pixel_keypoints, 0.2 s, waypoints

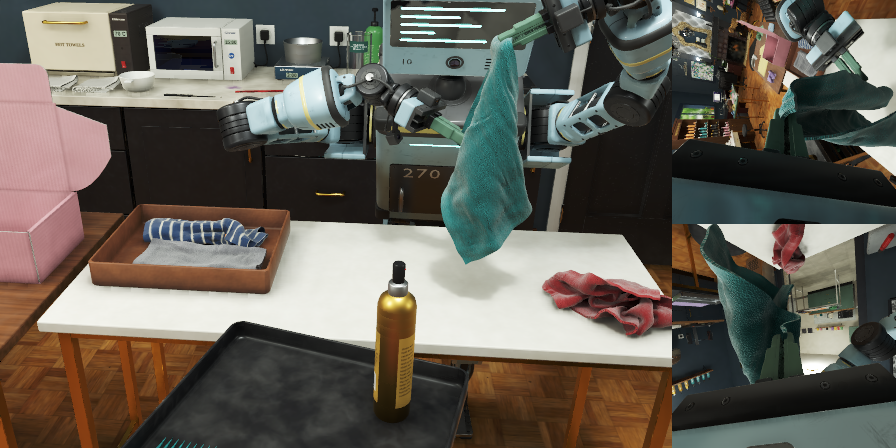R 238 -162 1245, 77 55 -32, 53 -27 80, 3. L 284 -304 1095, -88 39 27, 47 78 42, 3. Base. Camera 1477, 1 -90 -43

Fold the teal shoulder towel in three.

R567316495613367493620365497 L741177499674239500668216496 B500500500
